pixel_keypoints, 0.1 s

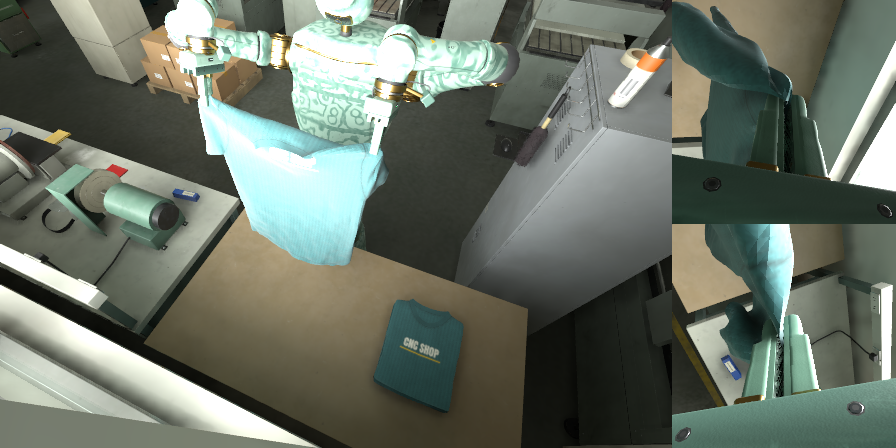R -353 -335 855, -15 81 57, -36 50 -79, 3. L 94 -181 752, -16 80 58, -35 50 -79, 3. Base. Camera 1283, 2 -58 -81

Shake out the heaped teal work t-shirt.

R366241501374313504367317497 L550308501538387504539384497
